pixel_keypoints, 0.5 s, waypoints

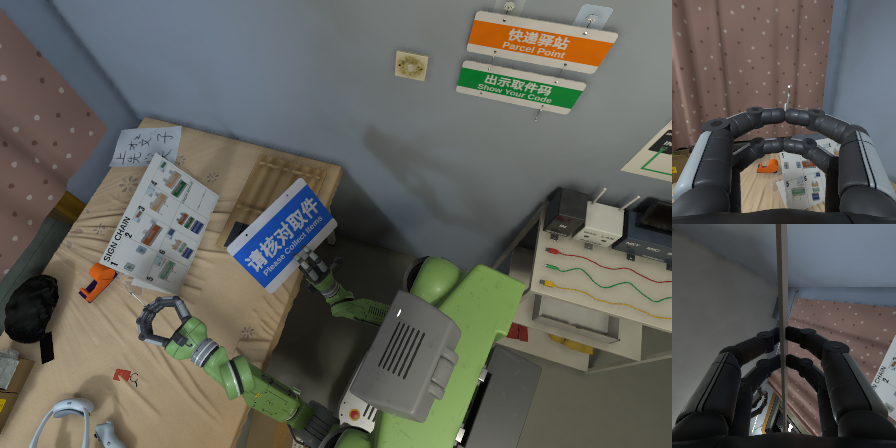R -106 83 1205, -51 -70 -50, -53 -20 83, 0, tips 18 -6 146, 18 7 146, -18 6 145, -18 -6 146. L -420 188 918, -82 -57 12, 57 -76 31, 0, tips 18 7 130, 18 -6 131, -18 -6 130, -18 6 130. Base. Camera 1416, -7 -42 -90

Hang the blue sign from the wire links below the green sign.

R484579501465542500462539500t500526483i500463474m500465476r500535475 L354672500317616501308631498t500495497i500506497m500505496r500494496 B505487360
